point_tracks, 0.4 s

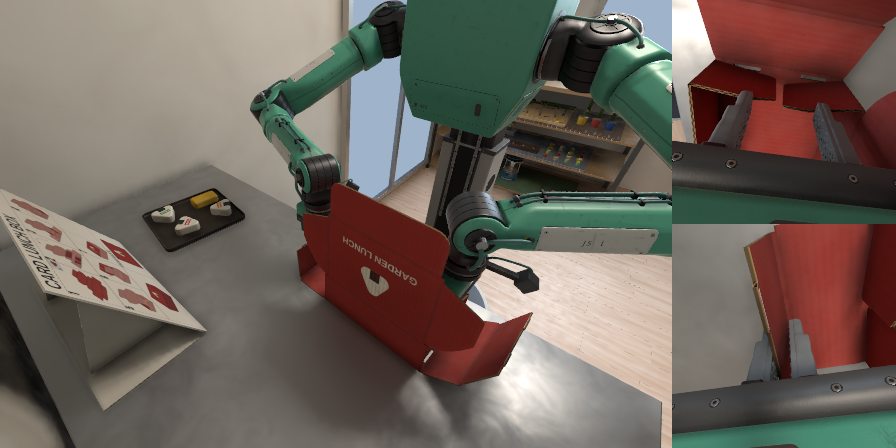R -36 62 778, 0 79 61, 73 42 -54, 11. L 195 164 577, 0 79 61, -69 44 -57, 58. Base. Camera 570, 0 -79 -62
0: (318.9, 208.0, 0.704)
1: (316.0, 245.6, 0.786)
2: (324.9, 251.4, 0.769)
10: (458.8, 266.5, 0.504)
11: (431.8, 327.1, 0.555)
12: (453.2, 301.3, 0.600)
base: (0.000, 0.000, 0.000)

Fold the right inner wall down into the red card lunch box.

0: (319.3, 207.7, 0.704)
1: (317.7, 246.3, 0.782)
2: (323.5, 250.2, 0.771)
10: (458.5, 269.6, 0.507)
11: (432.1, 329.4, 0.559)
12: (453.4, 303.3, 0.603)
